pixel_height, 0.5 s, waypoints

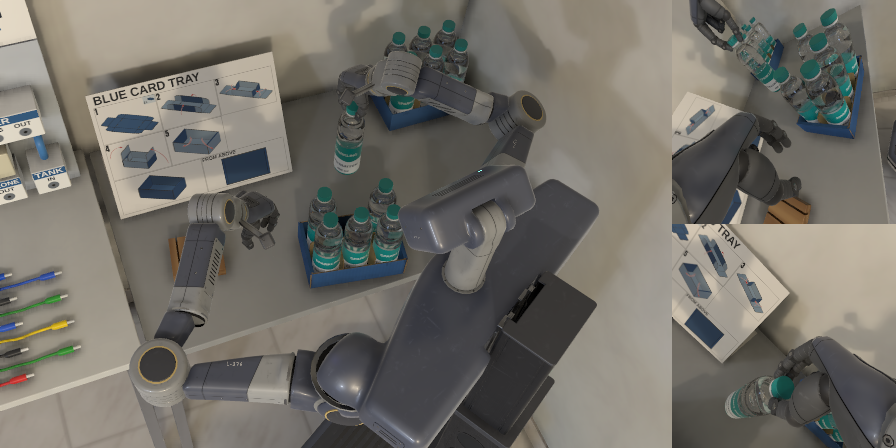R 125 1358 1180, 0 100 1, -55 -1 83, 23, tips 15 24 124, 23 61 126, 6 62 126, -10 43 56, -22 42 51. L -61 1443 906, 0 100 0, -55 0 -83, 42, tips 15 -18 125, 24 -75 126, 7 -75 126, -10 -40 66, -22 -39 60. Base. Camera 1635, 6 84 54, 100 -7 0

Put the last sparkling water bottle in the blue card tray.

R357163303499451499485t501519495i499490497m500491496r500500500l501499501 L257233193500500500501t500501500i500500500m500499500r500500500l501500499 B500500500
